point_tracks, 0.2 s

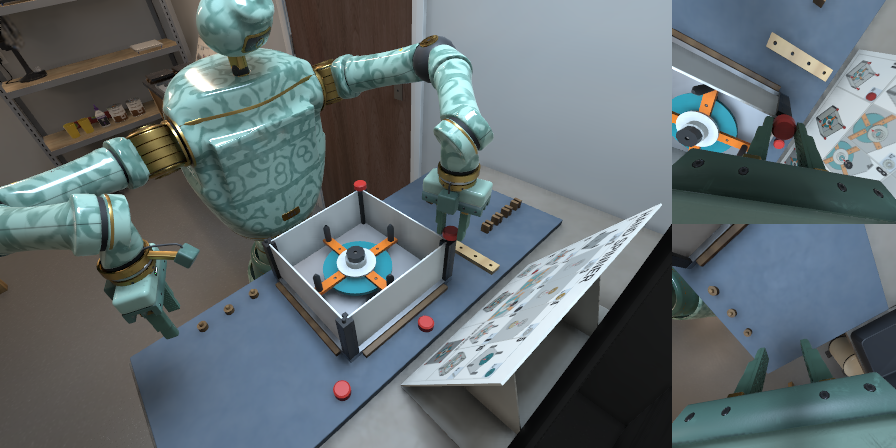R -277 157 574, 13 75 65, 31 59 -75, 46. L 231 13 684, 13 75 65, 79 31 -53, 30. Base. Camera 1452, -13 -75 -65
0: (133.4, 268.9, 0.496)
1: (170.8, 301.6, 0.598)
2: (168.6, 332.8, 0.549)
10: (456.3, 179.5, 0.607)
11: (462.8, 233.8, 0.671)
12: (438.4, 225.6, 0.698)
base: (0.000, 0.000, 0.000)

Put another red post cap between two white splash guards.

0: (133.4, 268.8, 0.496)
1: (170.9, 301.5, 0.598)
2: (168.7, 332.7, 0.549)
10: (456.3, 181.9, 0.611)
11: (455.3, 233.1, 0.683)
12: (445.6, 229.8, 0.693)
